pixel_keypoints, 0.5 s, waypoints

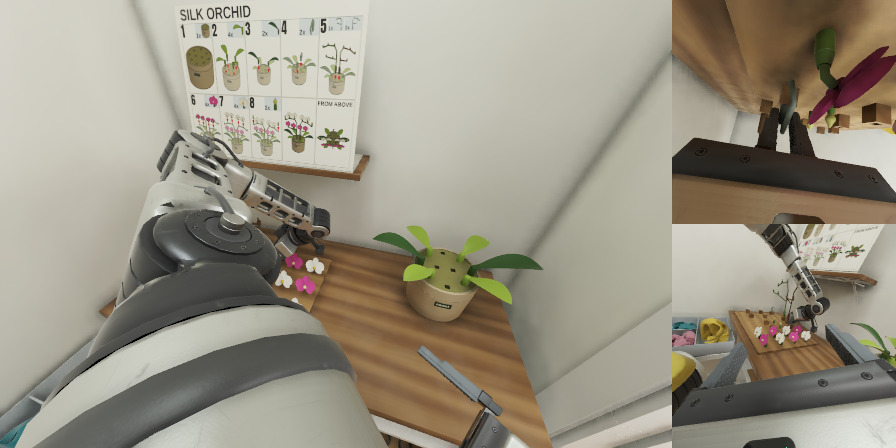R 80 216 281, -68 -44 58, 67 -70 25, 110. L -199 79 682, -74 39 55, -28 56 -78, 16. Base. Head 61 36. Camera 520, 0 -81 -59

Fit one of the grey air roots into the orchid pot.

L458509483431534494435527476 B500500500
